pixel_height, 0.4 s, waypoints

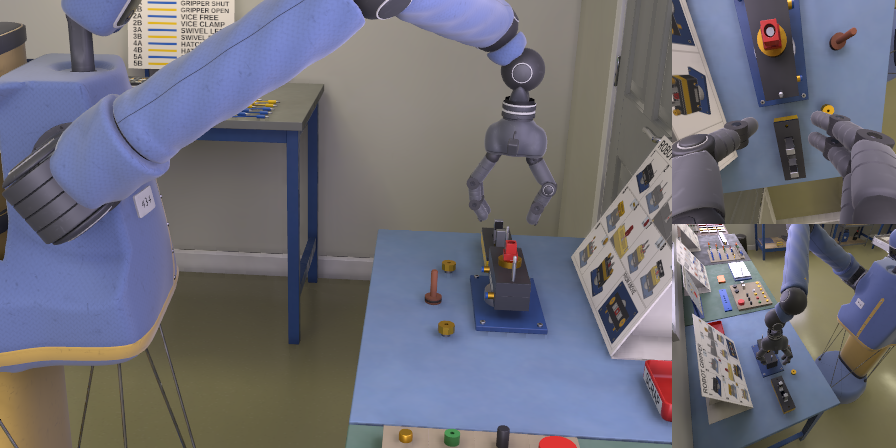R 327 539 1562, -2 100 -1, -95 -2 32, 68, tips 0 -46 177, 15 45 178, -15 45 178. Base. Camera 680, 0 34 94, 100 -1 0

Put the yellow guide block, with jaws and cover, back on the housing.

R500207106501475497501t500500500i500500500m500500500 B500500500
